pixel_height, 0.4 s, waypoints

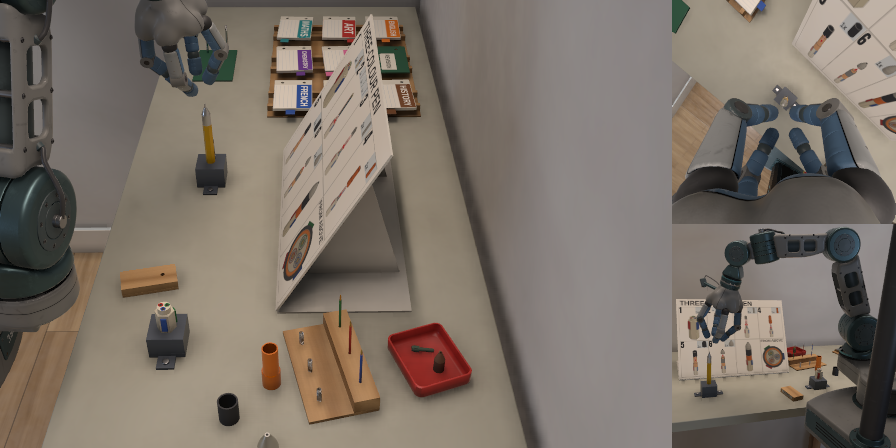R -219 590 1133, 15 96 21, -2 22 -98, 28, tips 0 -24 158, 23 0 157, 0 24 157, -24 0 157. Camera 798, 1 61 79, 100 -1 0

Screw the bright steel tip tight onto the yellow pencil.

R182065233519491481499t500500500i500500500m500499500r500500500
